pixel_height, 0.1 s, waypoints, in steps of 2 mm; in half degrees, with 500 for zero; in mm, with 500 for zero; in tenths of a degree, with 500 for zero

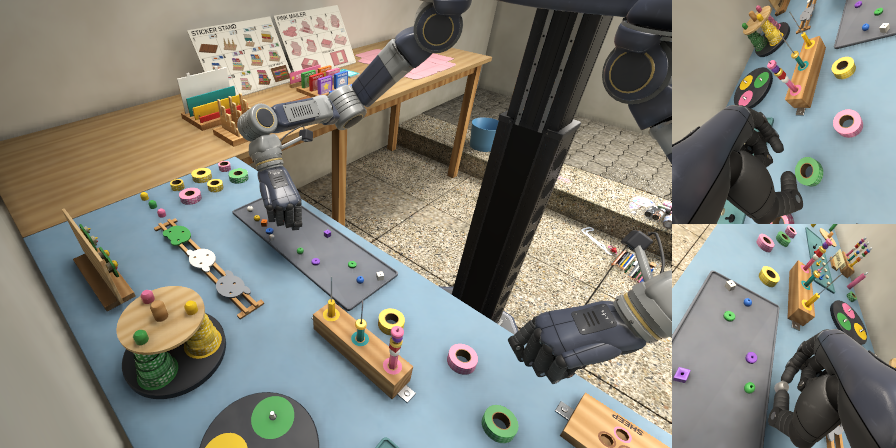R -100 559 704, 1 100 -2, 45 -2 -89, 2, tips 18 33 106, 18 57 108, 7 44 66, -10 42 59, -21 40 54. L 297 502 319, -3 100 1, 99 3 -11, 13, tips 18 -27 107, 17 -67 108, 7 -44 74, -10 -40 66, -21 -39 59. Base. Camera 1444, 0 62 79, 100 0 0

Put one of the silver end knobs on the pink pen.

R295229447499506500498t500501499i500497499m500500500r500500500l500500500 L542363471500500500501t500500501i500500500m500500499r500500500l500500500 B500500500
